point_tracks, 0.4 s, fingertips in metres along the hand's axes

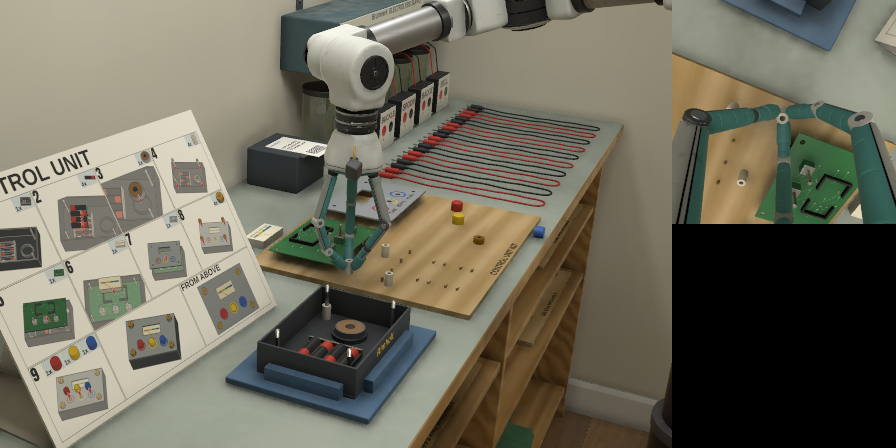R 18 55 1389, -4 93 38, -85 -23 47, 7, tips 0 -11 198, 8 5 199, -9 5 199. Base. Camera 616, 5 -93 -37
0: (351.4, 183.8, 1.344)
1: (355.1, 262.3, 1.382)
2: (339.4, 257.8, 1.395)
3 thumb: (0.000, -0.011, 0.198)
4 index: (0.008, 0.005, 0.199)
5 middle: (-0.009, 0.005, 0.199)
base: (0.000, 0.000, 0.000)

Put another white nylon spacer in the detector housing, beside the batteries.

0: (327.6, 177.4, 1.234)
1: (330.0, 262.5, 1.274)
2: (318.1, 258.6, 1.284)
3 thumb: (0.000, -0.004, 0.196)
4 index: (-0.003, -0.002, 0.195)
5 middle: (0.001, -0.002, 0.195)
